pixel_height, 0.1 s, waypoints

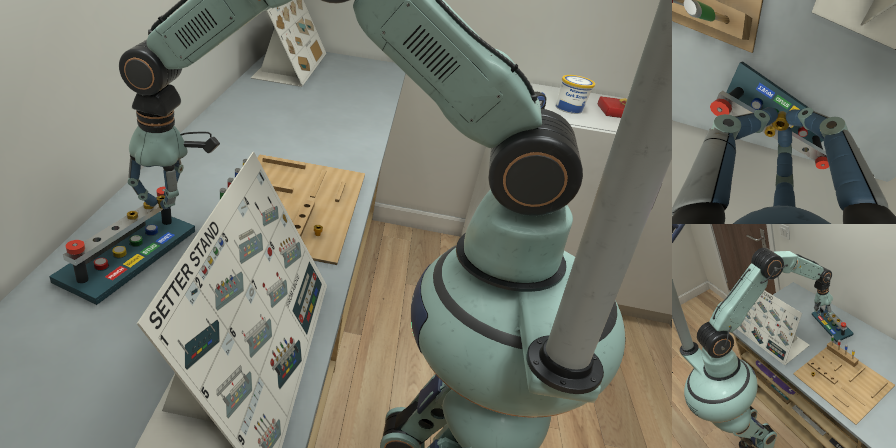R -264 548 854, -2 100 5, -36 4 -93, 13, tips 0 -17 147, 10 6 146, -13 9 147. Base. Camera 688, 6 56 83, 99 -10 0

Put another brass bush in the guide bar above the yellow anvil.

R118202137500529501487t500509496i493496496m511492494 B501500500
